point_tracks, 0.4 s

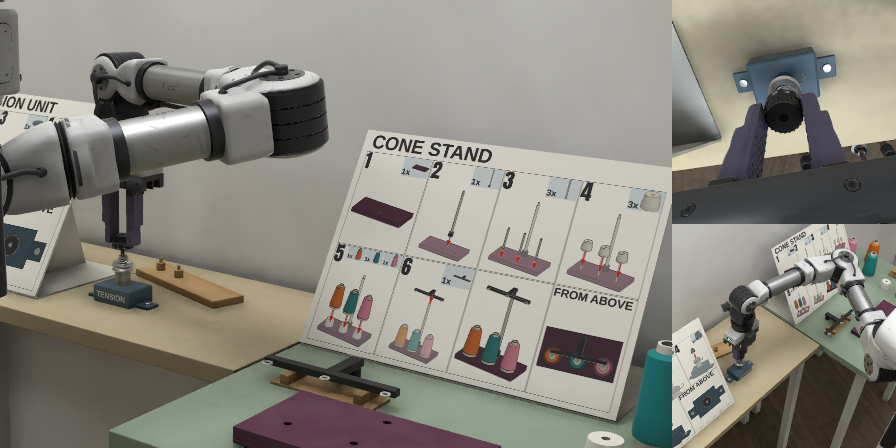R -301 16 1580, -3 97 23, 86 15 -49, 28. Camera 479, 4 -97 -23
0: (121.0, 150.3, 1.552)
1: (108.7, 231.7, 1.592)
2: (135.1, 236.9, 1.568)

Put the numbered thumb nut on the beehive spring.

0: (121.0, 158.0, 1.554)
1: (112.1, 239.8, 1.591)
2: (132.2, 243.8, 1.573)
